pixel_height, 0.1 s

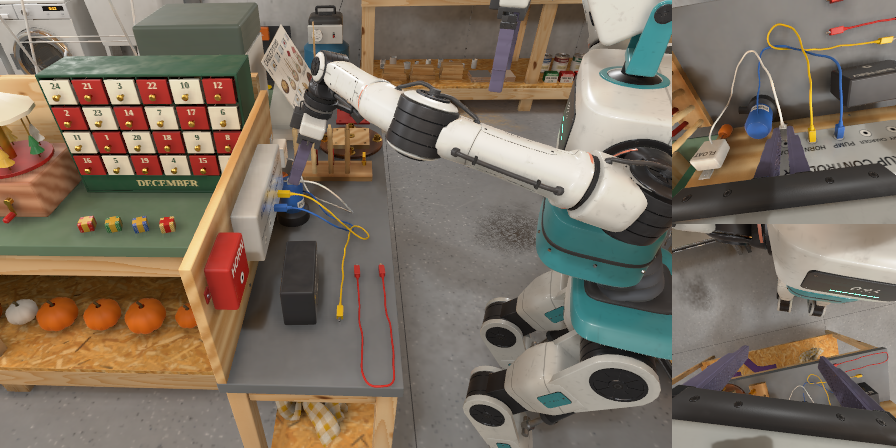R 333 328 902, 0 100 0, -40 0 -92, 128. L -105 533 849, -34 94 2, -4 0 -100, 12. Base. Camera 696, -1 62 78, 100 2 0

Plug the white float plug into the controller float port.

R500073368 L292175163500500500488 B500500500
